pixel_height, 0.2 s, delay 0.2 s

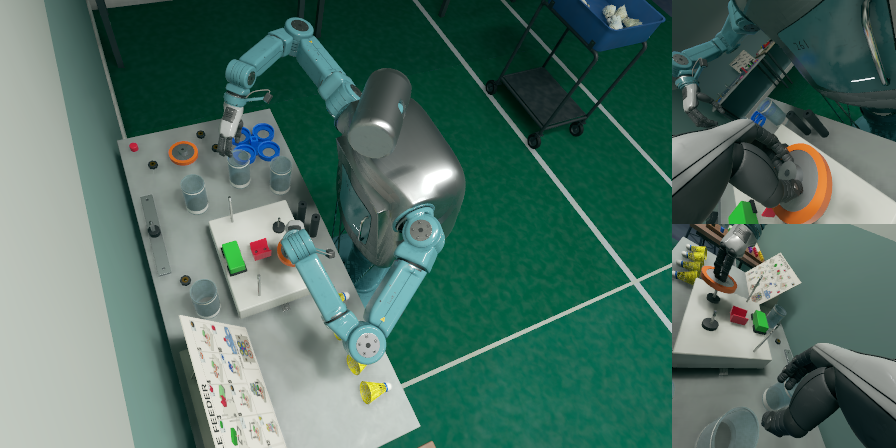R -172 1109 927, 0 100 0, -36 0 -93, 44, tips 15 17 124, 21 77 126, 4 76 125. L 38 1159 620, 0 100 -1, 16 -1 -99, 22, tips 16 -27 124, 22 -64 125, 4 -64 126. Base. Camera 1330, 11 85 52, 99 -13 0

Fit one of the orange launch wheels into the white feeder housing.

R232145222500500500499t500500500i500500500m500500500 L294244170501500500485t502475492i499514495m501510496 B500500500
